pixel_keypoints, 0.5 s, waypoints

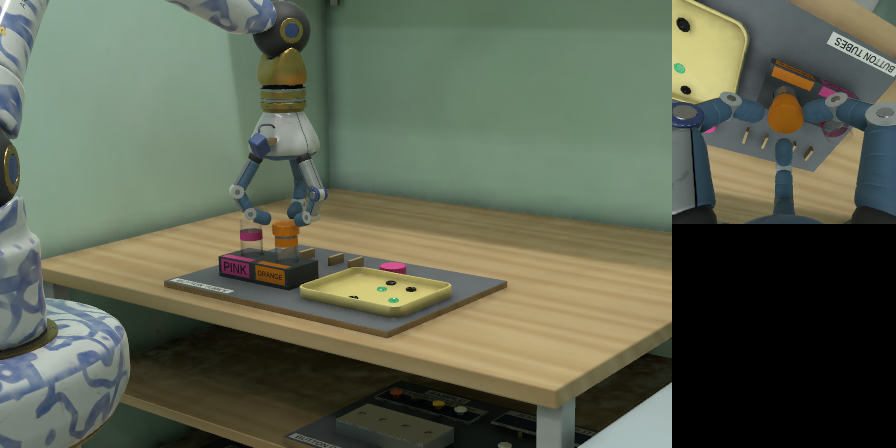R -65 -1 1475, 2 98 20, -68 -13 72, 40, tips 0 -28 132, 24 14 132, -24 14 132. Base. Camera 406, -3 -98 -22

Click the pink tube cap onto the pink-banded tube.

R526381511540521508514507515t500499501i501501501m499500501
